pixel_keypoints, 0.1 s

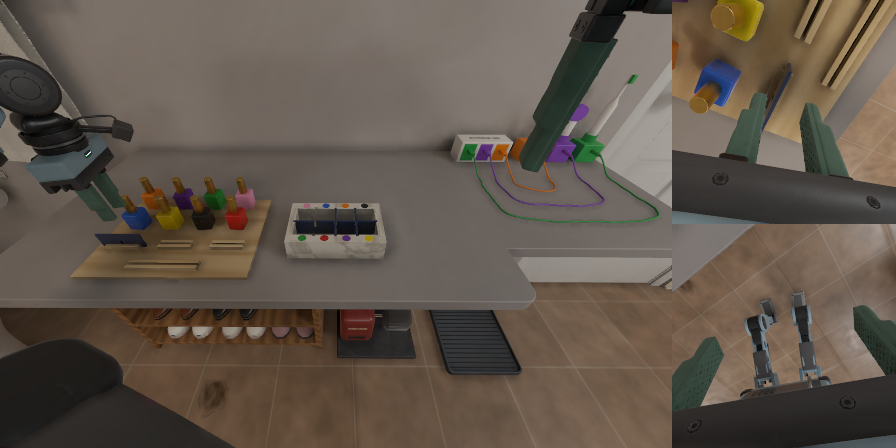R 195 -37 158, 0 74 67, 93 24 -27, 110. L -421 -30 474, 1 74 67, 20 66 -73, 30. Base. Camera 407, 0 -74 -67

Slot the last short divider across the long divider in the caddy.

R939063499 L211397521252496517268471517 B500500500
